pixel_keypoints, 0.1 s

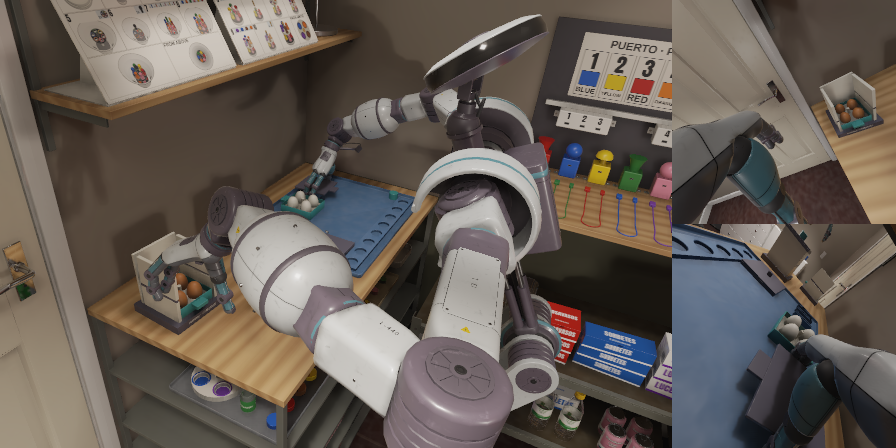R -72 -141 2025, -25 79 56, -45 42 -79, 119, tips 20 -16 149, 30 136 148, 5 130 154. L -273 141 965, -7 86 51, 96 20 -22, 119, tips 22 14 152, 30 -130 154, 6 -130 154. Base. Camera 931, 5 -86 -51

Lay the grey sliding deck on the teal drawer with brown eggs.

R488410501488440499474456503t501507502i500497501m500498501 L354530501391619501328595501 B500500500
